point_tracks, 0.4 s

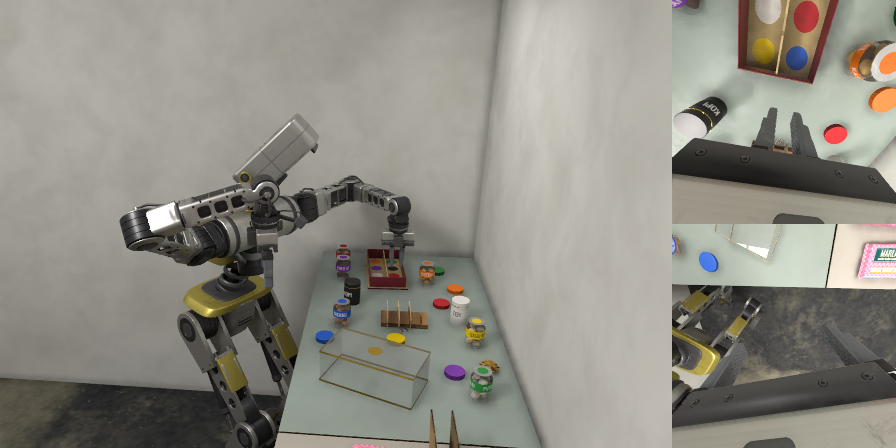R -167 116 1384, -2 94 35, 17 34 -92, 110. L 210 135 1982, -2 94 35, 100 3 -3, 20. Base. Camera 938, 2 -94 -35
0: (264.9, 224.5, 1.342)
1: (264.6, 260.0, 1.444)
2: (267.9, 282.6, 1.324)
10: (397.2, 229.6, 1.939)
11: (401.1, 261.9, 1.981)
12: (389.4, 261.5, 1.982)
base: (0.000, 0.000, 0.000)

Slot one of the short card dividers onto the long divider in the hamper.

0: (264.8, 224.6, 1.342)
1: (264.6, 260.0, 1.444)
2: (267.9, 282.7, 1.324)
10: (405.6, 243.3, 1.827)
11: (409.5, 277.4, 1.868)
12: (397.2, 276.8, 1.870)
